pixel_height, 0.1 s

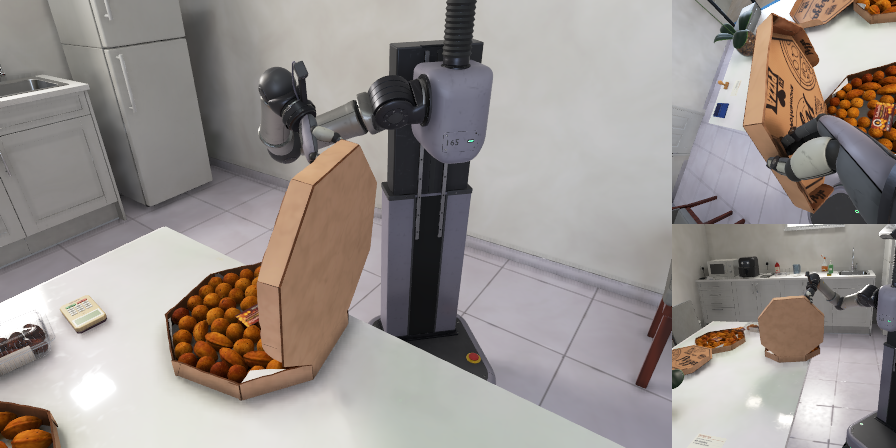R 19 282 740, 94 26 -21, -33 68 -65, 3, tips 13 32 105, 18 47 106, 4 47 105, -10 46 102. Camera 642, -2 49 87, 100 4 0

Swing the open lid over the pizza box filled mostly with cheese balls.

R318155353498515493497t501515494i499488495m500497498r501499500
